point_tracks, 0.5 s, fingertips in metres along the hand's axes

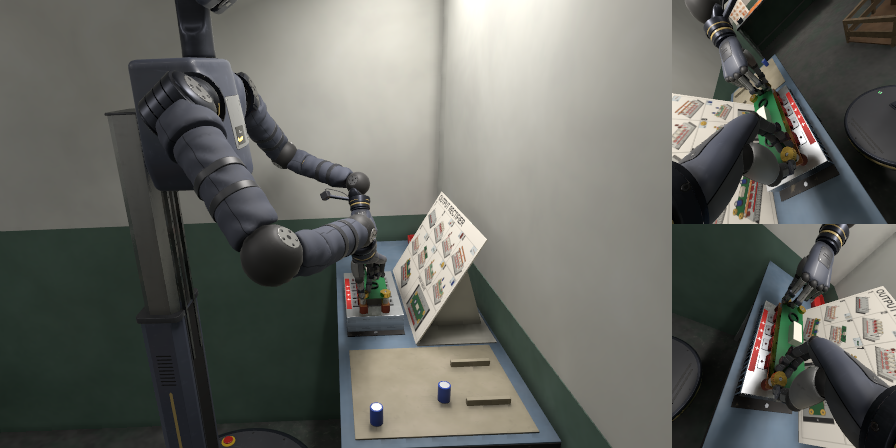R 68 167 1117, 3 95 32, 27 -31 91, 17, tips 14 30 124, 24 63 126, 5 62 125, -10 41 57, -22 41 52. L 65 96 1323, 5 94 32, -4 -32 95, 17, tips 16 -31 124, 25 -63 126, 6 -63 125, -10 -41 57, -22 -41 52. Base. Camera 1475, -4 -95 -32
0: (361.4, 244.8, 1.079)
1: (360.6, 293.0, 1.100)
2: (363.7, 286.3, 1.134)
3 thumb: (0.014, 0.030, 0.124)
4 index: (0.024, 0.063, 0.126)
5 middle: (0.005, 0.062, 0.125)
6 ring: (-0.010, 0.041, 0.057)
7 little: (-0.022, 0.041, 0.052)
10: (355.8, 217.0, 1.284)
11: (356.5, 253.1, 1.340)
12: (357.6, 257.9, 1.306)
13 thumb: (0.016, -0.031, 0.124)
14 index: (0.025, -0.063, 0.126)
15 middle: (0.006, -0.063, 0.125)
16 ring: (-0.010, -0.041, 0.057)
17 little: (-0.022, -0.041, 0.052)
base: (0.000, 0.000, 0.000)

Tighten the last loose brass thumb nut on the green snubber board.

0: (361.1, 244.8, 1.081)
1: (357.6, 290.2, 1.116)
2: (366.0, 288.7, 1.122)
3 thumb: (0.019, 0.044, 0.120)
4 index: (0.023, 0.054, 0.123)
5 middle: (0.006, 0.057, 0.123)
6 ring: (-0.010, 0.044, 0.056)
7 little: (-0.022, 0.042, 0.051)
10: (356.1, 217.0, 1.285)
11: (359.9, 254.6, 1.329)
12: (354.2, 256.5, 1.317)
13 thumb: (0.016, -0.043, 0.120)
14 index: (0.023, -0.052, 0.123)
15 middle: (0.006, -0.057, 0.123)
16 ring: (-0.010, -0.043, 0.056)
17 little: (-0.021, -0.042, 0.051)
